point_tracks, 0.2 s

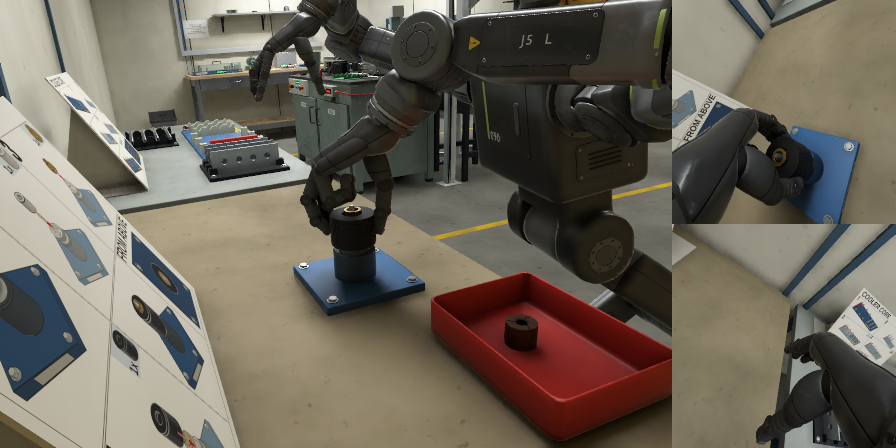R -85 -246 923, 7 94 35, -98 12 -14, 96, tips 15 -12 123, 21 106 124, 4 106 125, -13 107 122, -28 104 102. L 21 -2 618, 7 94 33, 94 5 -33, 47, tips 17 -15 124, 25 -77 125, 6 -78 125, -10 -41 58, -22 -41 53. Camera 295, -7 -94 -34
0: (282.4, 21.3, 0.881)
1: (319.8, 88.1, 0.931)
2: (257.8, 93.4, 0.915)
3: (0.015, -0.012, 0.123)
4: (0.021, 0.106, 0.124)
5: (0.004, 0.106, 0.125)
6: (-0.013, 0.107, 0.122)
7: (-0.028, 0.104, 0.102)
10: (345.9, 124.9, 0.578)
11: (377.9, 223.1, 0.607)
12: (326.4, 220.5, 0.629)
13: (0.017, -0.015, 0.124)
14: (0.025, -0.077, 0.125)
15: (0.006, -0.078, 0.125)
16: (-0.010, -0.041, 0.058)
17: (-0.022, -0.041, 0.053)

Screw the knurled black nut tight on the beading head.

0: (282.4, 21.4, 0.881)
1: (319.8, 88.3, 0.931)
2: (257.8, 93.5, 0.915)
10: (345.1, 125.3, 0.576)
11: (367.5, 225.9, 0.601)
12: (335.1, 218.5, 0.634)
13: (0.019, -0.056, 0.111)
14: (0.022, -0.059, 0.121)
15: (0.006, -0.056, 0.118)
16: (-0.010, -0.041, 0.057)
17: (-0.022, -0.042, 0.051)
